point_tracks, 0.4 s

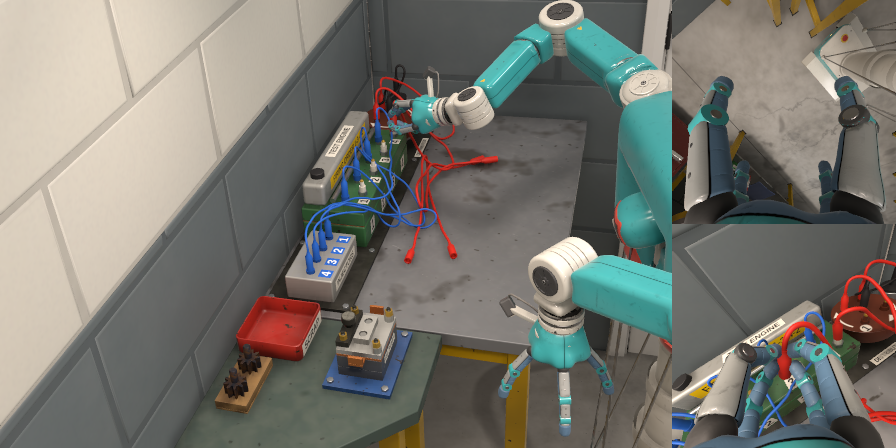R 133 -239 1937, -72 1 70, 56 61 57, 14, tips 0 -11 122, 12 0 122, 0 17 122, -15 0 123. L 313 235 1224, 9 83 56, 4 -56 83, 126, tips 0 73 123, 73 0 123, 0 -73 123, -73 0 123. Base. Camera 1881, -9 -83 -55
0: (436.8, 111.6, 1.854)
1: (390.1, 111.7, 1.927)
2: (398.1, 122.1, 1.947)
3: (0.000, -0.011, 0.122)
4: (0.012, 0.000, 0.122)
5: (0.000, 0.017, 0.122)
6: (-0.015, 0.000, 0.123)
10: (559.2, 324.2, 1.157)
11: (546.6, 353.3, 1.284)
12: (563.9, 427.4, 1.163)
13: (0.000, 0.073, 0.123)
14: (0.073, 0.000, 0.123)
15: (0.000, -0.073, 0.123)
16: (-0.073, 0.000, 0.123)
base: (0.000, 0.000, 0.000)

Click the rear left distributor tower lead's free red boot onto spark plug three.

0: (425.6, 122.1, 1.889)
1: (379.6, 116.8, 1.956)
2: (384.2, 120.3, 1.972)
3: (0.000, 0.009, 0.109)
4: (-0.017, 0.000, 0.101)
5: (0.000, -0.013, 0.103)
6: (0.015, 0.000, 0.102)
10: (559.0, 324.3, 1.157)
11: (546.5, 353.3, 1.284)
12: (563.7, 427.4, 1.163)
